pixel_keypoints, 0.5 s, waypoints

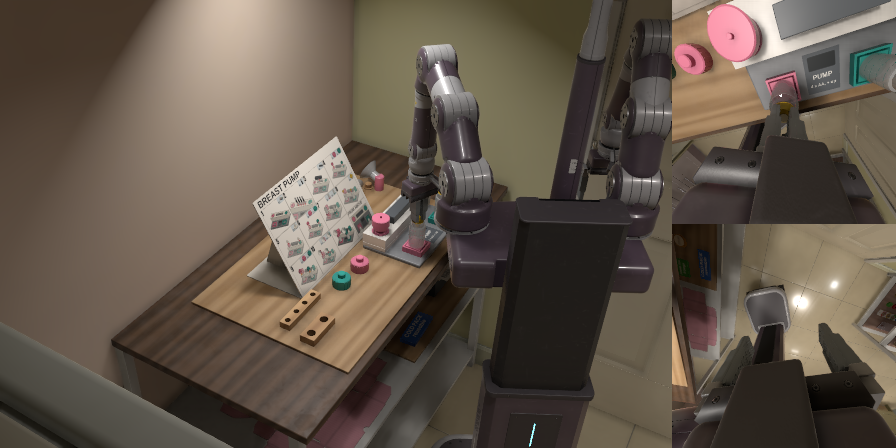R 696 -78 2015, 0 81 58, 100 3 -4, 94. L 234 -24 2190, 1 81 59, 85 -31 42, 13. Base. Camera 2250, 0 -81 -58

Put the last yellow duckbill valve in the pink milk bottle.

R771395500740453500784455500 L583433500586483501574490499 B500500500
